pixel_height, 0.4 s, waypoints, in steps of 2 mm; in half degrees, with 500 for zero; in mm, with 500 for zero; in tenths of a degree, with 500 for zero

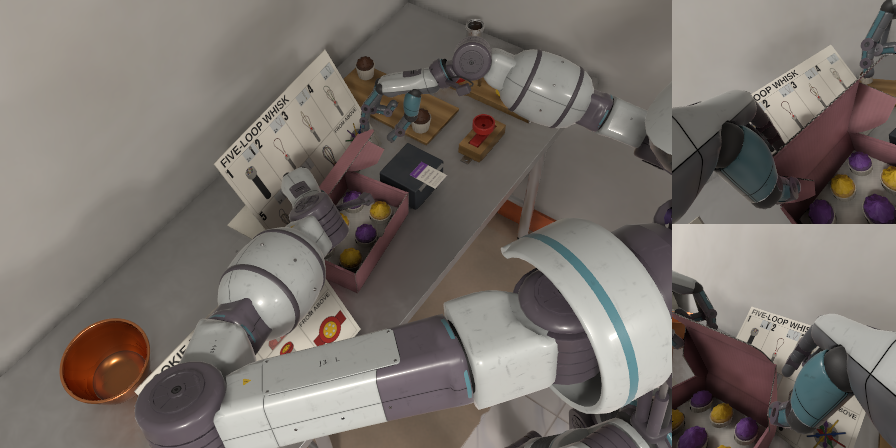R -16 1124 1059, -44 84 -31, -89 -37 27, 24, tips 22 28 153, 22 90 154, 9 54 84. L -167 1135 866, 1 95 32, 52 27 -81, 23, tips 22 -28 153, 22 -92 155, 9 -51 95. Base. Camera 2159, -8 81 58, 99 10 0

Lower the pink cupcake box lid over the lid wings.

R371114521500493498505t500496501i500502500m500500509 L308210511503493499500t499501500i500500500m499501500 B500500500
